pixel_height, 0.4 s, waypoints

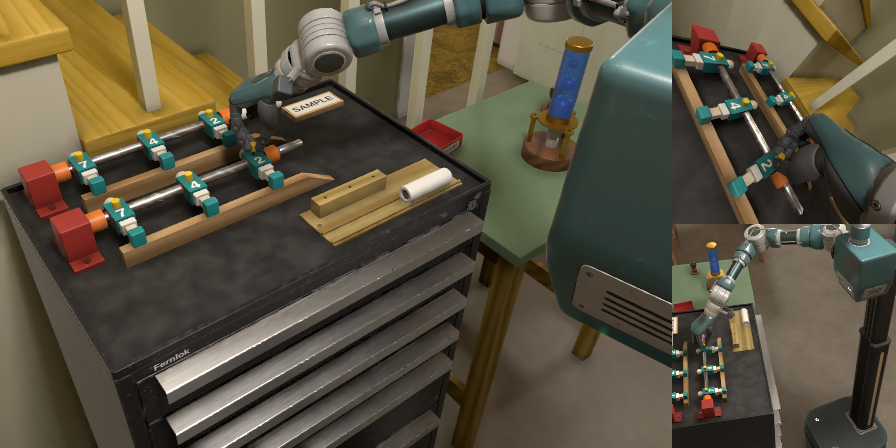R -119 575 894, -5 100 3, -93 -6 36, 2, tips 15 37 124, 24 54 125, 6 56 125, -10 43 56, -22 41 51. Base. Camera 651, 2 64 77, 100 -2 0

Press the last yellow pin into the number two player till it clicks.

R254147065499500500498t501513496i499494499m500492496r500500500l501499501 B500500500
